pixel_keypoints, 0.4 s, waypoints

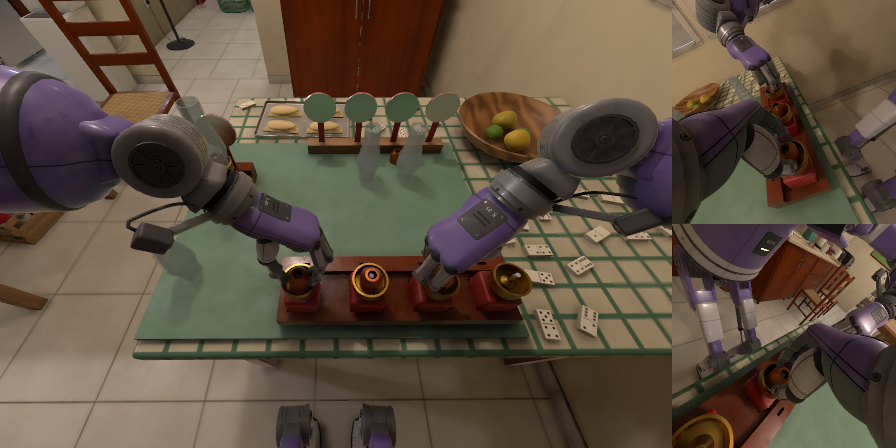R 161 77 367, 2 57 82, -90 36 -23, 26, tips 15 24 124, 24 65 125, 6 65 125, -11 43 56. L -55 76 368, 3 73 68, -100 8 -5, 26, tips 16 -25 124, 24 -65 126, 7 -65 125, -11 -43 56. Base. Head 0 56. Camera 481, 0 -57 -82

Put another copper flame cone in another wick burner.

R656465434628538450598556449t500497500i500504500m500504500r500500500 L448442442445550450480544455t500503500i500496500m500496500r500500500 B500500500 E500499
